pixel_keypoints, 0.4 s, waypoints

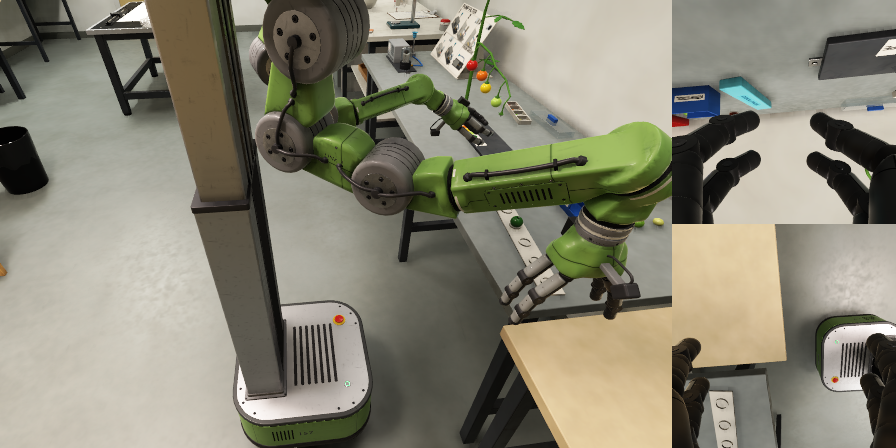R 344 126 602, 0 77 63, -100 4 -5, 126, tips 18 -74 147, 18 74 147, -18 74 147, -18 -74 147. L 446 -281 1181, 84 38 38, -1 -70 71, 39, tips 18 28 147, 18 -27 146, -18 -27 147, -18 28 147. Base. Camera 1456, -1 -77 -63

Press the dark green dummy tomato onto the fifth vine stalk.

R750535500764616500673623500i500500500m500500500r500500500 L626378417652400422659420411t500500500i500500500m500500500r500500500 B500500500
